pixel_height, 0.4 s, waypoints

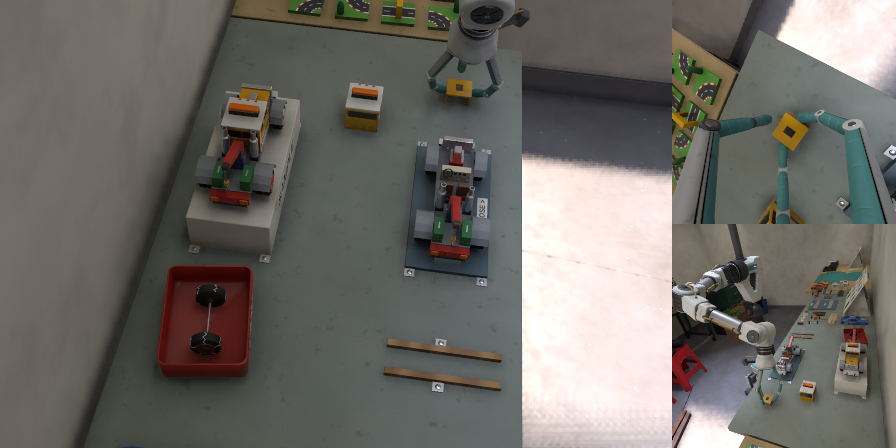R 253 987 1090, 5 93 37, -13 38 -92, 45, tips 0 -27 198, 26 13 199, -27 13 199. Camera 1016, 3 79 61, 100 -3 0

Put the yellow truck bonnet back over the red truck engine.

R460078036500500500485t500500500i494498499m506498499
